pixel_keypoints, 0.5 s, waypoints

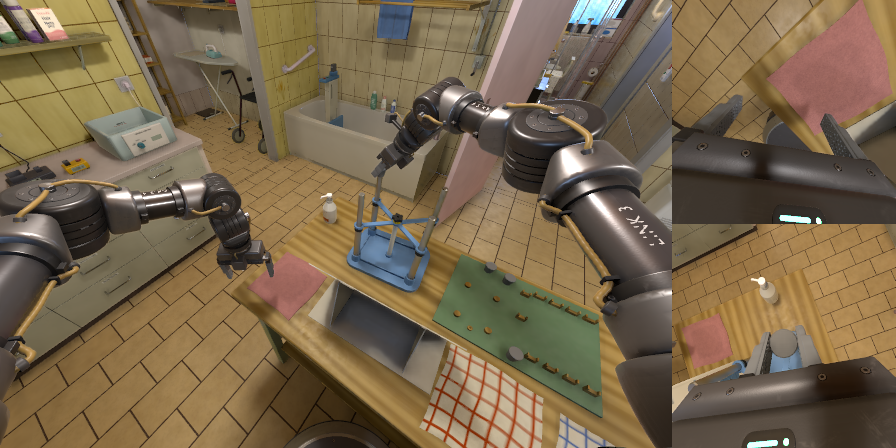R 136 -167 776, -37 35 86, 70 -50 50, 33. L -252 145 735, 0 71 70, 100 -3 3, 110. Base. Camera 728, 0 -71 -70

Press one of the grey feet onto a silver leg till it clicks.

R566379491538419494547412489 L403533501 B501500500
